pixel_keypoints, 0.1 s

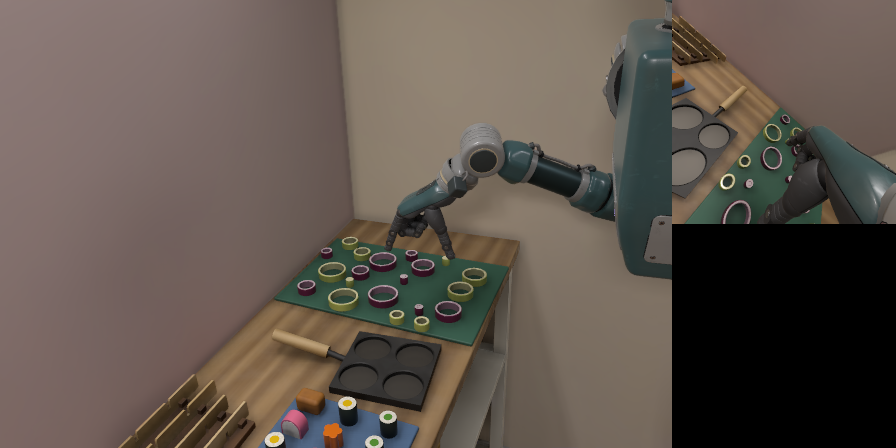R 153 47 1042, 7 89 45, -92 -11 37, 72, tips 15 -12 123, 15 105 124, 6 44 74, -10 40 66, -22 39 60. Base. Camera 660, -9 -90 -43

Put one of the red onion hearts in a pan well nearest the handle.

R580448499604541501558531499t500500500i500499501m500500500r500500501l500500500 B500500500
